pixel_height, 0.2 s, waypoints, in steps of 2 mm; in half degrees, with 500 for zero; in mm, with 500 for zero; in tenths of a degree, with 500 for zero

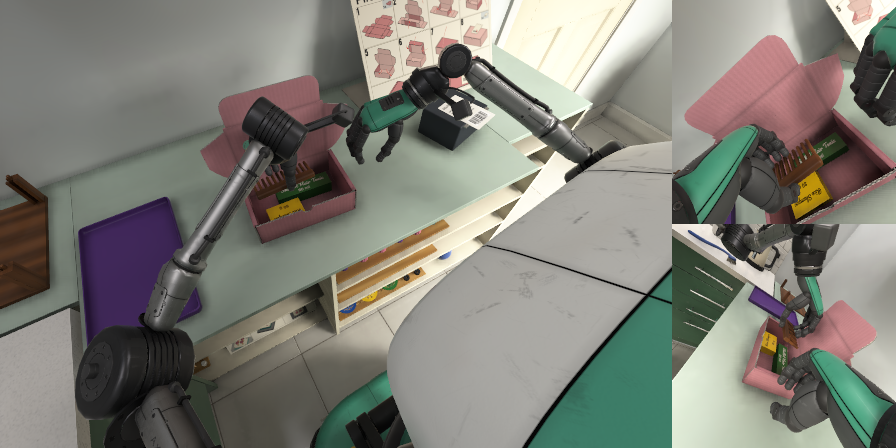R 59 461 474, -17 99 -4, -97 -17 -19, 26, tips 15 26 124, 21 68 125, 4 68 126, -12 68 122, -27 70 110. L -110 449 416, 0 100 1, 41 1 -91, 42, tips 16 -19 124, 20 -75 125, 4 -77 126, -12 -69 121, -28 -90 109. Base. Camera 1464, -2 83 56, 100 3 0

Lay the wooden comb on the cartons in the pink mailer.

R370156502500499499501t500500500i501500501m500500500r500500500l500500500 L293187485500500500485t500486497i500510498m500508498r500499500l500500500 B500500500
